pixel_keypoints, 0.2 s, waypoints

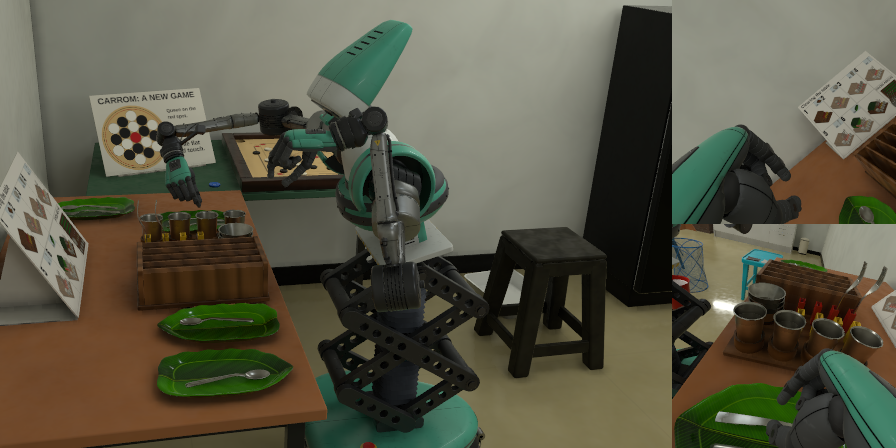R -393 -65 2158, 40 85 34, 9 34 -94, 9, tips 15 30 124, 16 63 125, 6 44 74, -10 40 66, -22 39 59. L -113 -96 1524, -51 81 29, 86 46 24, 8, tips 15 -30 125, 15 -63 126, 7 -44 74, -10 -40 66, -21 -39 59. Base. Camera 816, 4 -93 -36

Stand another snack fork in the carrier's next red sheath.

R337431494358481497359484501t501506499i501495499m500500498r500500499l500500500 L473352500450433501436421500t500500500i500499500m500500500r500500500l500500500 B500500500
